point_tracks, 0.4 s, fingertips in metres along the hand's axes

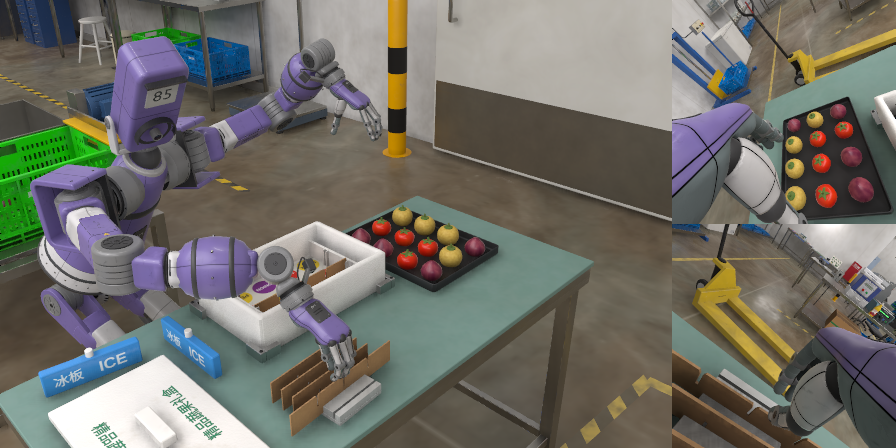R 2 267 1262, 13 92 37, 74 15 -65, 14, tips 15 33 124, 21 61 125, 4 61 126, -12 62 122. L 47 -239 1777, 4 89 46, -89 -18 42, 96, tips 15 12 123, 21 -106 124, 4 -106 125, -13 -107 122. Base. Camera 905, -4 -89 -46
0: (327.3, 309.5, 1.217)
1: (329.6, 362.7, 1.273)
2: (343.0, 367.9, 1.251)
3 thumb: (0.015, 0.033, 0.124)
4 index: (0.021, 0.061, 0.125)
5 middle: (0.004, 0.061, 0.126)
6 ring: (-0.012, 0.062, 0.122)
10: (351.6, 87.8, 1.722)
11: (333.2, 129.7, 1.801)
12: (372.9, 135.1, 1.753)
13 thumb: (0.015, 0.012, 0.123)
14 index: (0.021, -0.106, 0.124)
15 middle: (0.004, -0.106, 0.125)
16 ring: (-0.013, -0.107, 0.122)
base: (0.000, 0.000, 0.000)

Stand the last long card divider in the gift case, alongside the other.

0: (327.1, 314.8, 1.224)
1: (329.9, 367.6, 1.279)
2: (343.1, 372.8, 1.257)
3 thumb: (0.015, 0.032, 0.124)
4 index: (0.022, 0.062, 0.126)
5 middle: (0.004, 0.062, 0.126)
10: (351.6, 87.7, 1.722)
11: (333.2, 129.7, 1.801)
12: (372.9, 135.0, 1.752)
